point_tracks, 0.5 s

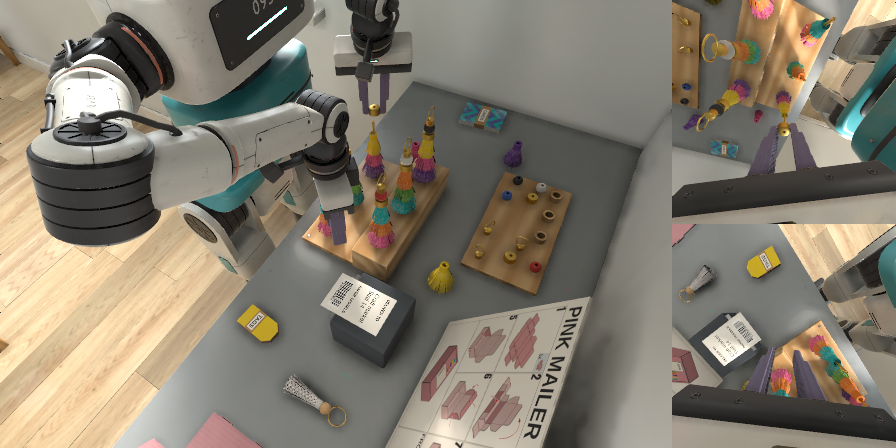R 1 9 775, 9 59 81, -23 -78 59, 33. L 77 -236 851, 10 36 93, -99 1 10, 23. Base. Camera 773, -8 -59 -81
0: (329.3, 184.5, 0.678)
1: (339.1, 239.5, 0.759)
2: (332.3, 216.8, 0.790)
10: (372.3, 62.0, 0.739)
11: (362.6, 105.2, 0.853)
12: (384.1, 104.3, 0.849)
base: (0.000, 0.000, 0.000)

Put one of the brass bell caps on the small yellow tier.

0: (329.2, 184.8, 0.678)
1: (339.0, 239.7, 0.759)
2: (332.3, 217.0, 0.790)
10: (371.0, 69.4, 0.760)
11: (362.0, 110.3, 0.874)
12: (382.0, 109.6, 0.870)
